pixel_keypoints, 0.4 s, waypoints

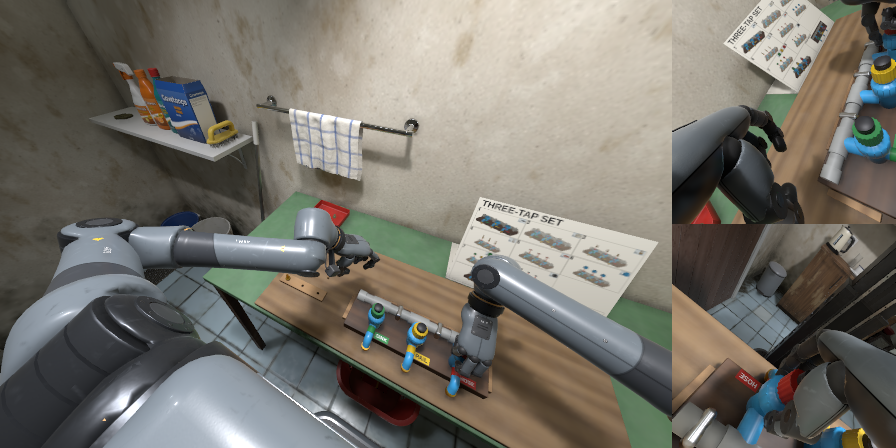R 306 309 529, -1 71 71, -42 64 -64, 36, tips 17 20 124, 26 73 125, 6 71 124, -14 43 56. L 54 125 619, 0 71 70, -90 30 -31, 22, tips 18 -20 108, 26 -73 109, 6 -44 75, -13 -40 66. Base. Camera 702, 0 -72 -69

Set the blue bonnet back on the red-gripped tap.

R652667505627681495626707514t502520496i499488498m500493498r500500500 L521523500513569502524563498t499500500i500500500m500500500r500500500 B500500500
